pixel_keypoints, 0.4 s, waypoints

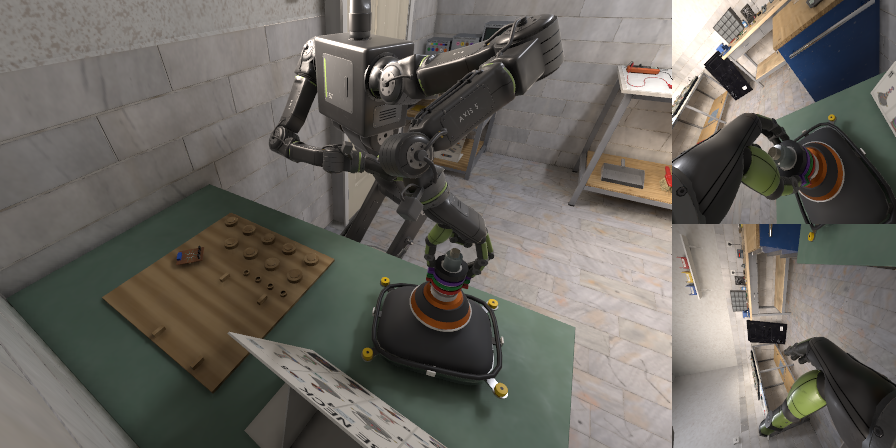R 215 -204 903, 84 -54 9, 54 83 -12, 96, tips 15 -12 123, 21 106 124, 4 106 125, -13 107 122, -28 104 102. L 208 73 563, 3 78 62, -96 -15 23, 51, tips 15 -13 124, 23 -80 125, 6 -79 125, -10 -40 60, -21 -40 54. Base. Camera 650, -3 -78 -62

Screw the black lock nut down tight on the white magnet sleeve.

R539425500t500500500 L629478505603545524626573485t500490499i499506499m500505499r500500498l500499497 B500500500
